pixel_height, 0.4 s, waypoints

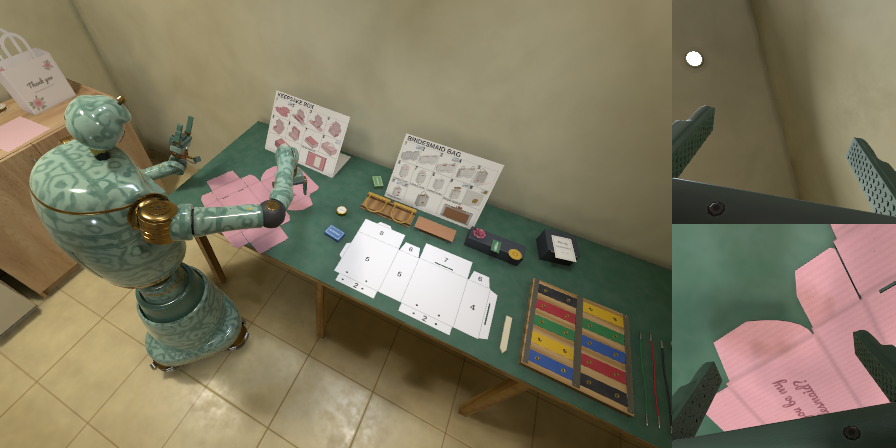R -159 1005 959, 0 100 0, -95 0 -31, 110. L -602 807 1168, 39 -88 29, -1 31 95, 110. Base. Camera 1109, 3 78 62, 100 -3 0

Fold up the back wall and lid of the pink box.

R290194104 L216138260476587536500 B500500500
